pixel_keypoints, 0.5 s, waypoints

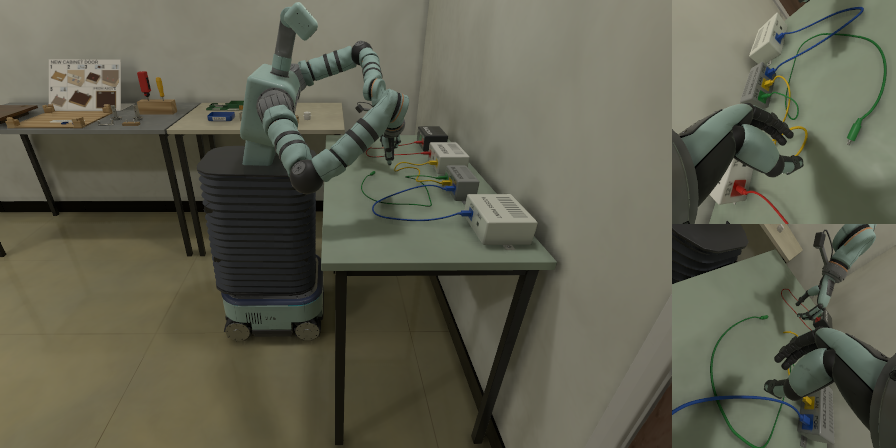R 163 -198 1159, 9 87 48, 13 -49 86, 26, tips 13 20 105, 20 58 105, 5 59 106. L 190 -289 1401, -4 82 56, -71 -42 56, 26, tips 13 -20 105, 20 -59 106, 5 -59 106. Base. Camera 1343, 0 -87 -50

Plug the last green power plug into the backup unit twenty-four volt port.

R551343500552407496552397503t500500500i500500500m500500500 L538353493531401486543403492t500500500i500500500m500499500 B500500500
